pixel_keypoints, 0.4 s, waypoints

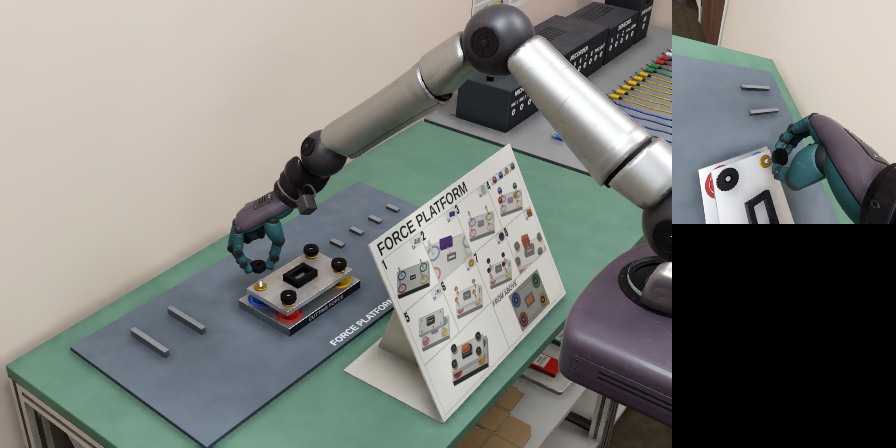R -136 68 1495, -2 85 53, -100 0 -3, 20, tips 14 27 124, 24 62 126, 6 63 125, -10 43 56, -22 42 51. Base. Camera 951, 1 -85 -53

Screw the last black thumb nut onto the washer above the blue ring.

R421476500430565500416565501t502514496i498491497m500495498r500500500l500500500 B500500500
